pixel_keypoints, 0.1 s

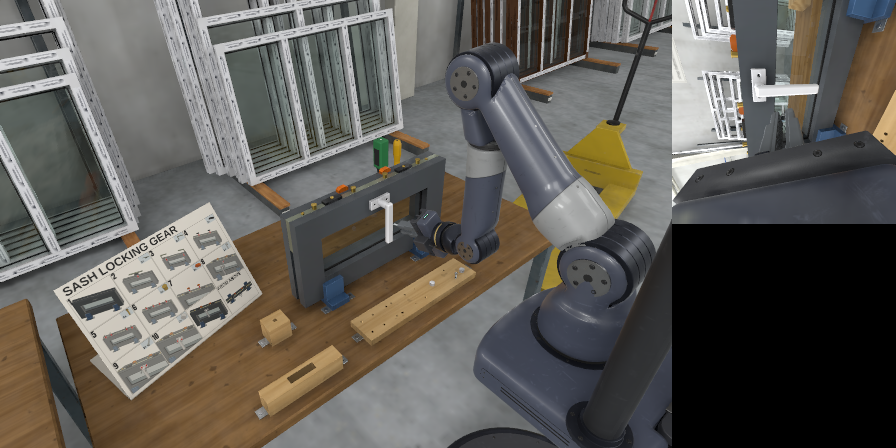R 172 9 1105, -54 -14 83, 51 72 46, 8. Base. Camera 1629, -6 -82 -57

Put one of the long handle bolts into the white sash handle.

R601517505563494501566504499
